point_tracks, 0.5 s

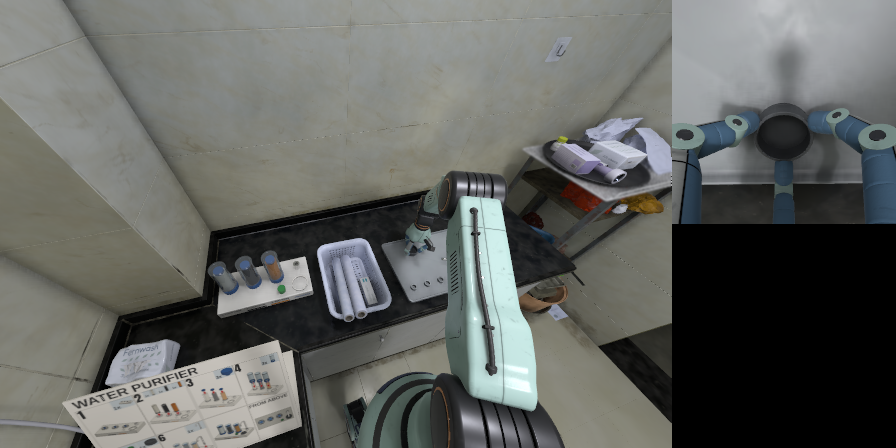R 333 108 983, -1 68 74, -97 -19 17, 47, tips 0 -32 146, 27 16 146, -27 16 146. Base. Head -16 48. Camera 827, 0 -67 -74
0: (418.7, 229.6, 0.895)
1: (418.8, 249.2, 0.978)
2: (403.1, 246.0, 0.989)
3: (0.000, -0.032, 0.146)
4: (0.027, 0.016, 0.146)
5: (-0.027, 0.016, 0.146)
base: (0.000, 0.000, 0.000)
head: (-0.274, 0.832)

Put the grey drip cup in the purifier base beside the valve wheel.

0: (416.0, 223.9, 0.856)
1: (414.5, 244.4, 0.940)
2: (401.9, 241.8, 0.948)
3: (0.000, -0.024, 0.144)
4: (0.017, 0.010, 0.143)
5: (-0.017, 0.010, 0.143)
